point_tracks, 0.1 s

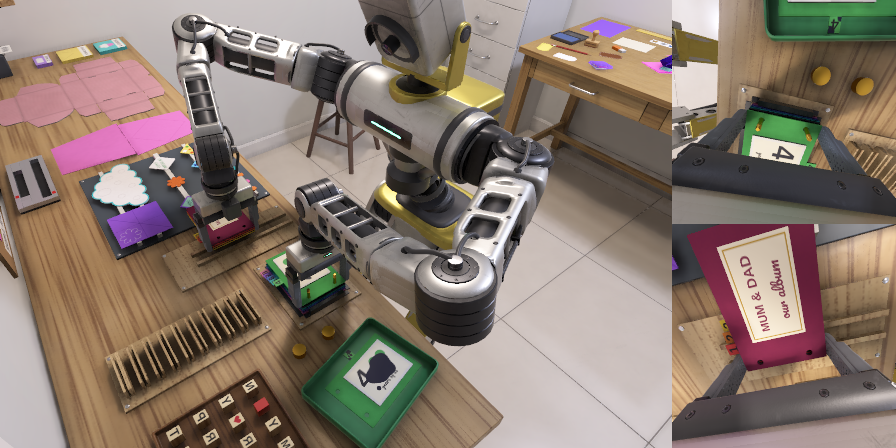R -225 22 958, 0 73 68, 81 -40 43, 100. L -28 118 841, 0 74 67, -80 40 -44, 99. Base. Camera 697, 0 -73 -68
0: (220.9, 189.6, 0.876)
1: (204.8, 245.0, 0.932)
2: (255.4, 221.9, 0.984)
10: (318.5, 240.0, 0.761)
11: (293.6, 300.4, 0.815)
12: (345.3, 271.3, 0.867)
base: (0.000, 0.000, 0.000)

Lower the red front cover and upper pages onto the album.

0: (220.9, 189.5, 0.876)
1: (209.3, 242.8, 0.936)
2: (251.4, 223.6, 0.979)
10: (318.6, 241.3, 0.763)
11: (298.2, 298.9, 0.821)
12: (341.3, 274.5, 0.865)
